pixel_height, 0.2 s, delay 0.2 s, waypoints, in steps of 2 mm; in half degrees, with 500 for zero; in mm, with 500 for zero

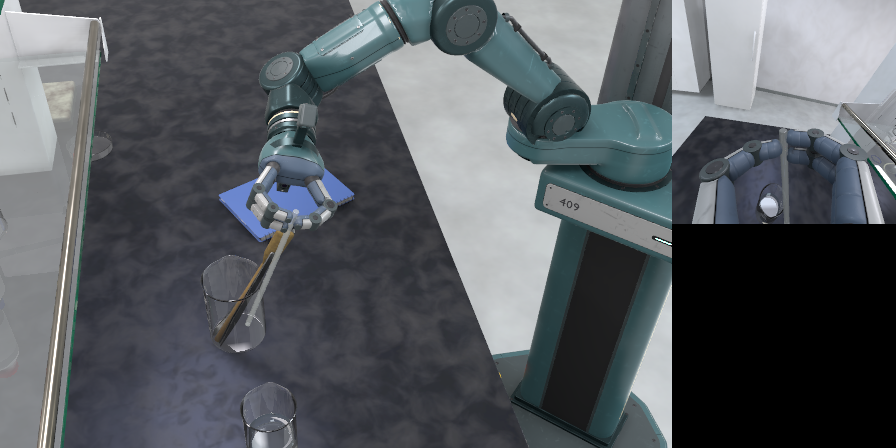R -51 600 674, 4 21 -98, -95 -30 -10, 2, tips 0 -9 107, 10 8 109, -10 8 109. Camera 1818, 0 66 75, 100 0 0

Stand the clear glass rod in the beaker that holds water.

R287261606505506495498t500506496i500494497m500495497
